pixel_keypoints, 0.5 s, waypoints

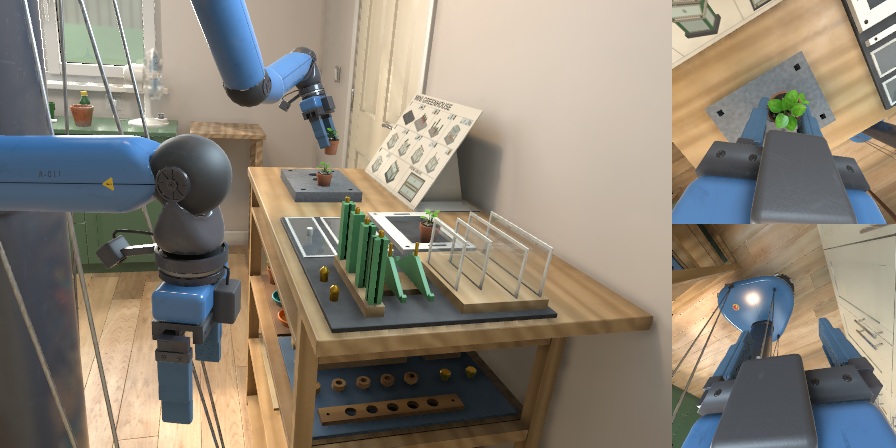R -152 165 552, -8 94 33, -5 33 -94, 94. L -20 -222 1399, 31 94 13, -43 27 -86, 43. Base. Camera 393, 8 -94 -33

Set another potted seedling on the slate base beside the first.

R357576500 L469337527477401530487396524 B500500500
